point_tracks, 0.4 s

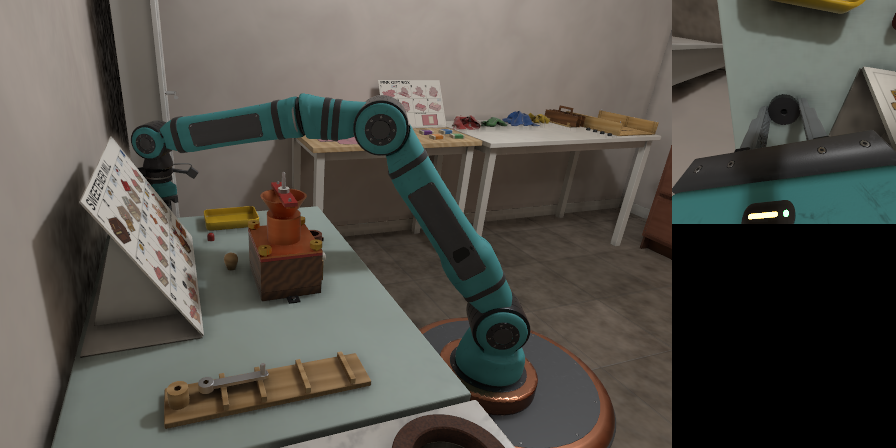R -450 1 1207, -4 92 39, 64 32 -70, 40. Base. Camera 506, 4 -92 -39
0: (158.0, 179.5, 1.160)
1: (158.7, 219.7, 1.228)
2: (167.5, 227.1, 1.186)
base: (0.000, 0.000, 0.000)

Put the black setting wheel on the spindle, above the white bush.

0: (163.9, 164.5, 1.153)
1: (165.0, 206.4, 1.217)
2: (172.6, 212.2, 1.182)
